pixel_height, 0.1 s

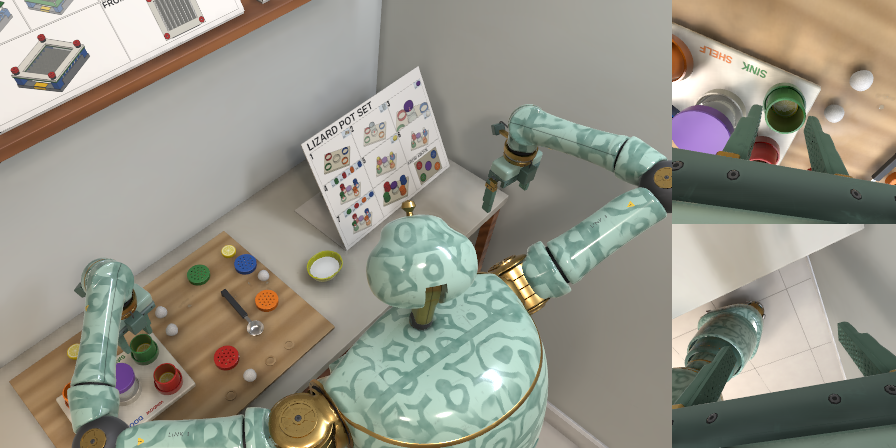R 392 1014 938, 0 100 -1, 81 1 58, 110. L -414 1110 622, 0 100 0, 60 0 80, 46. Base. Camera 1199, 0 77 64, 100 0 0

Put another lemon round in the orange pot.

R505194185 L118335094501496502503
